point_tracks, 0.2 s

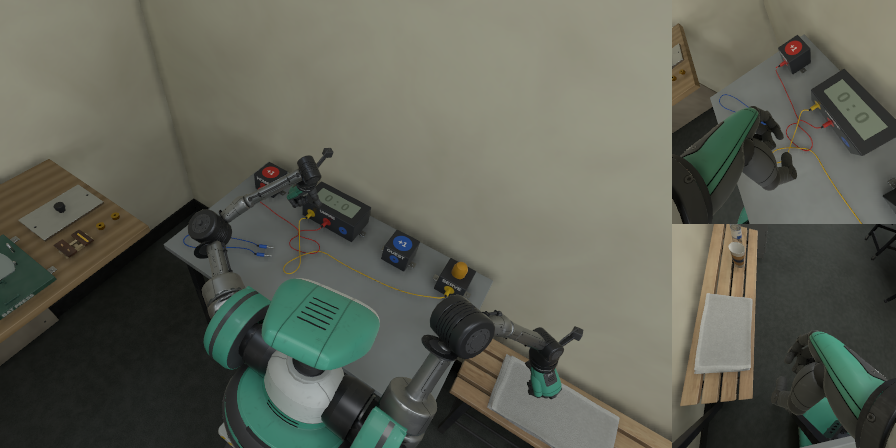R 558 432 1140, -3 29 96, 43 87 -25, 12, tips 17 28 106, 17 66 108, 7 44 74, -10 40 66, -21 39 60. L -80 -63 1336, 34 64 69, 76 25 -60, 12, tips 18 -28 107, 17 -67 108, 7 -43 74, -10 -40 66, -21 -39 60. Base. Camera 1230, 7 -65 -75
0: (556.9, 379.7, 1.025)
1: (530.2, 371.0, 1.144)
2: (536.6, 382.0, 1.136)
3: (0.017, 0.028, 0.106)
4: (0.017, 0.066, 0.108)
5: (0.007, 0.044, 0.074)
6: (-0.010, 0.040, 0.066)
7: (-0.021, 0.039, 0.060)
10: (296.1, 177.7, 1.254)
11: (314.3, 205.0, 1.327)
12: (307.4, 202.8, 1.346)
13: (0.018, -0.028, 0.107)
14: (0.017, -0.067, 0.108)
15: (0.007, -0.043, 0.074)
16: (-0.010, -0.040, 0.066)
17: (-0.021, -0.039, 0.060)
base: (0.000, 0.000, 0.000)

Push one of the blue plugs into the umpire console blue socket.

0: (556.9, 379.7, 1.025)
1: (530.3, 371.1, 1.144)
2: (536.5, 381.9, 1.136)
4: (0.017, 0.066, 0.107)
10: (293.5, 180.1, 1.260)
11: (311.2, 207.5, 1.332)
12: (304.5, 204.9, 1.352)
14: (0.018, -0.066, 0.108)
